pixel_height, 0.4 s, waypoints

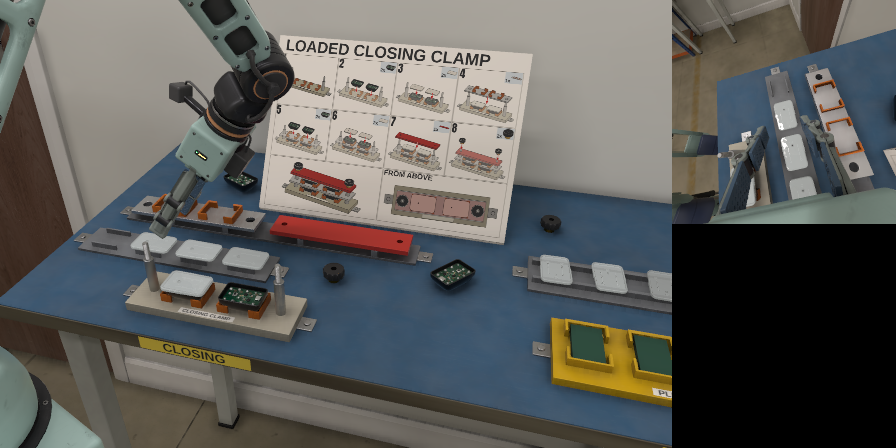R -243 466 759, -54 83 14, 27 1 96, 57. Base. Camera 549, 0 54 84, 100 0 0

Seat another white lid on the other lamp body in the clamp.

R151214069501501499499 B500500500
